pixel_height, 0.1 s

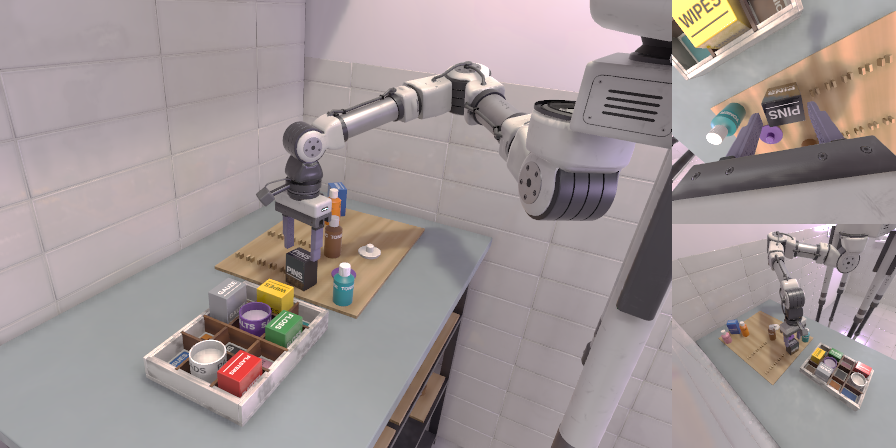R -44 468 838, 0 100 0, -76 0 64, 64. Base. Camera 562, 2 44 90, 100 -6 0

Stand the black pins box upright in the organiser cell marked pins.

R301256073500500500500 B500500500
